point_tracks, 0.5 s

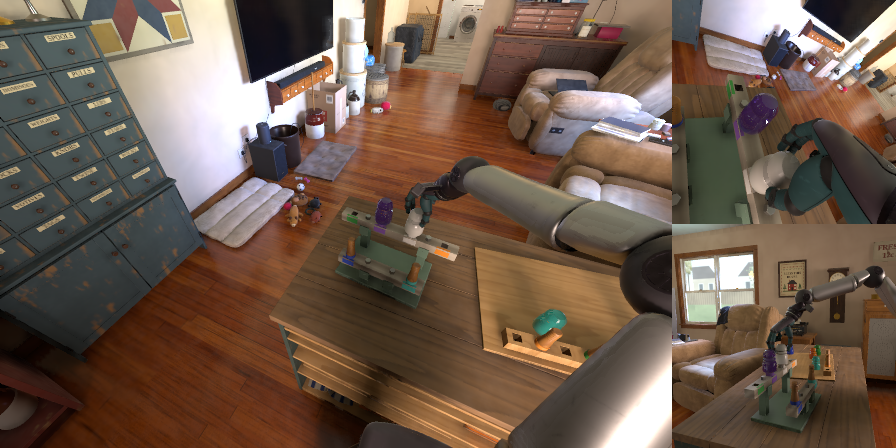R 236 -23 768, 0 73 68, -29 -65 70, 49, tips 15 15 124, 24 79 126, 6 79 125, -10 40 66, -22 39 59. Base. Camera 735, 0 -73 -69
0: (425.2, 180.6, 0.686)
1: (421.8, 222.8, 0.744)
2: (409.9, 207.8, 0.792)
3: (0.015, 0.015, 0.124)
4: (0.024, 0.079, 0.126)
5: (0.006, 0.079, 0.125)
6: (-0.010, 0.040, 0.066)
7: (-0.022, 0.039, 0.059)
base: (0.000, 0.000, 0.000)

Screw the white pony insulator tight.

0: (427.8, 179.4, 0.682)
1: (424.4, 217.2, 0.755)
2: (409.6, 210.2, 0.776)
3: (0.017, 0.041, 0.119)
4: (0.022, 0.065, 0.124)
5: (0.006, 0.066, 0.122)
6: (-0.010, 0.040, 0.064)
7: (-0.021, 0.039, 0.058)
